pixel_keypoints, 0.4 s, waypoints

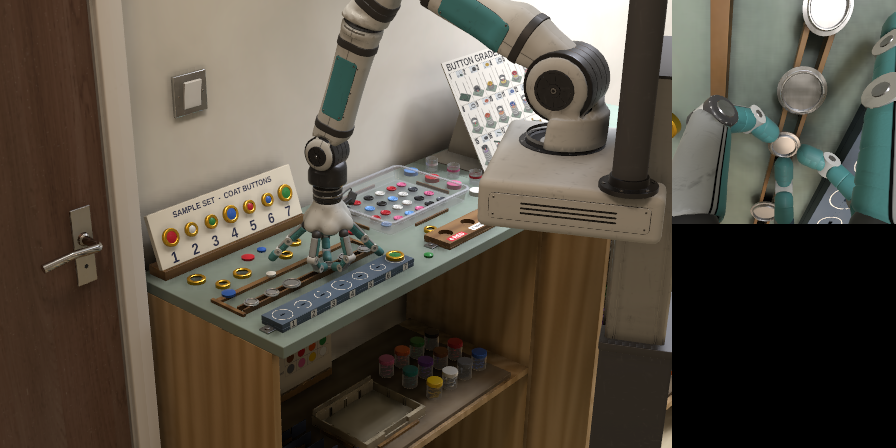R -15 88 2161, 1 92 40, 11 40 -91, 25, tips 0 -21 133, 110 -36 132, 12 17 132, -12 16 131, -112 -36 130. Base. Camera 955, -1 -92 -40

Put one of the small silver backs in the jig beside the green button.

R493467495493543492495552498t500504497i490503508m499499499r501498500l510503508 B500500500
